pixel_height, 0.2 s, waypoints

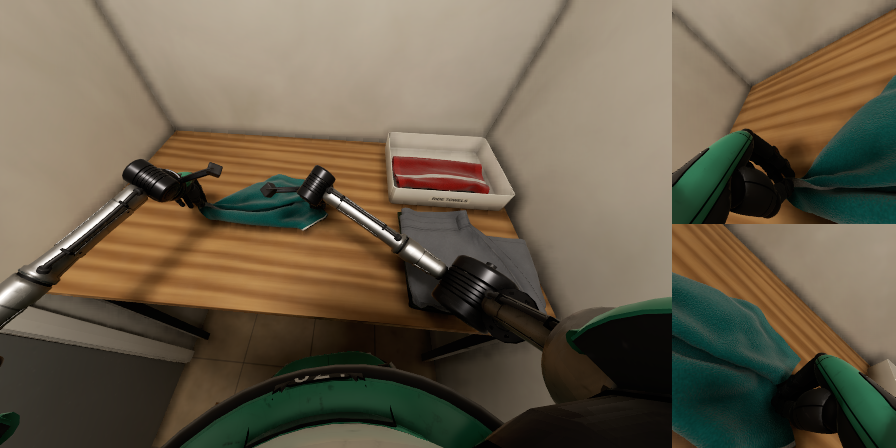R -59 503 433, -1 100 4, -7 -4 100, 0, tips 15 50 123, 22 54 127, 6 49 126, -12 47 122, -28 49 110. L -369 472 415, -4 100 6, 43 7 -90, 0, tips 15 -46 122, 21 -58 126, 5 -55 125, -13 -50 121, -28 -52 109. Base. Head -7 49. Camera 526, 1 81 59, 100 -1 0

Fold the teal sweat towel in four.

R313204031500499500500t506535478i497473487m499487492r500501500l500501500 L200202054500500500501t505468480i498525488m501511495r500500500l500500500 B500500500
